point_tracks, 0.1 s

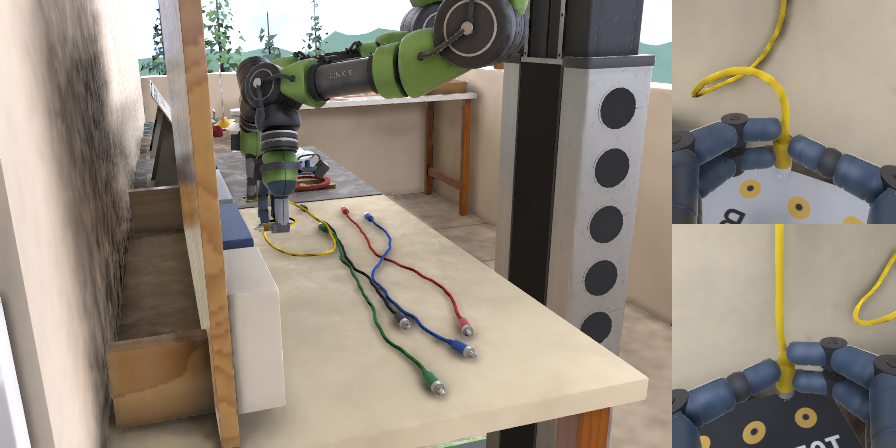R -160 -43 1249, 0 100 8, 24 8 -97, 5, tips 0 -11 127, 12 10 130, -12 12 130. L -107 10 1074, -14 83 54, 28 55 -78, 5, tips 0 11 127, 12 -10 130, -12 -12 130. Base. Camera 395, -3 -95 -30
0: (253.4, 140.0, 1.239)
1: (253.4, 200.8, 1.261)
2: (254.7, 201.4, 1.237)
3: (0.000, -0.011, 0.127)
4: (0.012, 0.010, 0.130)
5: (-0.012, 0.012, 0.130)
10: (278.3, 166.9, 1.009)
11: (273.5, 233.0, 1.064)
12: (270.5, 224.8, 1.083)
13: (0.000, 0.011, 0.127)
14: (0.012, -0.010, 0.130)
15: (-0.012, -0.012, 0.130)
base: (0.000, 0.000, 0.000)

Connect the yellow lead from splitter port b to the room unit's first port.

0: (249.1, 144.5, 1.228)
1: (249.1, 205.9, 1.245)
2: (251.0, 206.3, 1.226)
3: (0.000, 0.004, 0.116)
4: (0.012, -0.002, 0.123)
5: (-0.012, -0.002, 0.123)
10: (269.1, 168.0, 1.032)
11: (264.7, 231.2, 1.091)
12: (263.3, 224.5, 1.107)
13: (0.000, -0.004, 0.117)
14: (0.012, 0.003, 0.123)
15: (-0.012, 0.002, 0.123)
